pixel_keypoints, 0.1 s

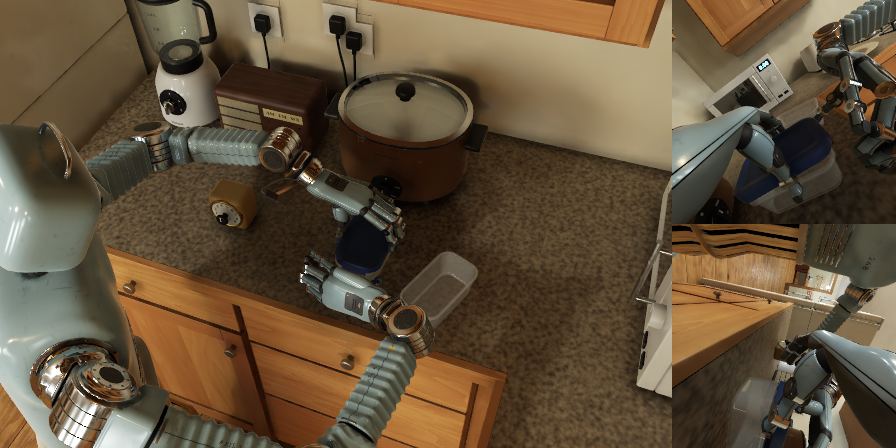R 18 102 1330, 26 -35 90, -96 -17 21, 108, tips 16 25 127, 25 153 128, 7 153 128, -12 154 122, -28 154 105. L 57 29 1375, 14 74 66, -91 -17 38, 100, tips 16 -33 128, 25 -149 126, 6 -150 127, -11 -151 122, -28 -141 106. Camera 1145, -5 -65 -76

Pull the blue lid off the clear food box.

R493628459543592463477575463t500500500i500500500m500500500r500501500l500501500 L517444494500506492549520497t500485501i499520503m500514501r500506501l500500500
